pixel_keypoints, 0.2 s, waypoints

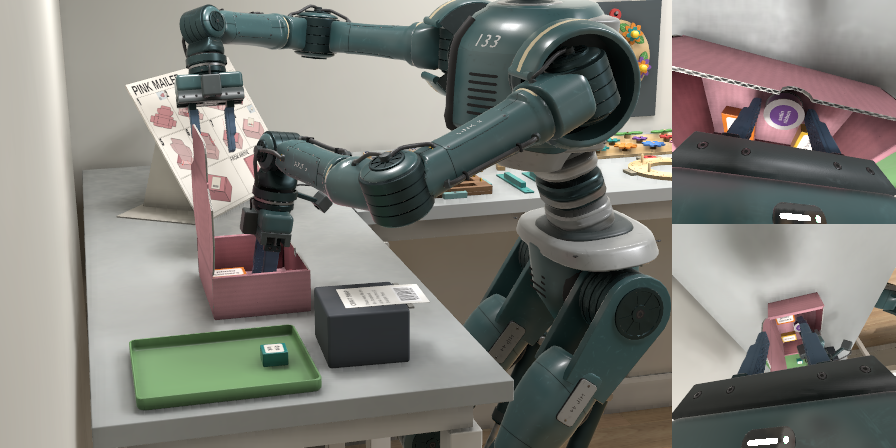R -203 -131 1885, 11 99 -10, 97 -9 22, 44. L -116 90 1763, -15 96 22, 23 25 -94, 62. Base. Camera 1384, -2 -96 -27

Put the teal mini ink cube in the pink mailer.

R372278500 L441427492435549492427528492
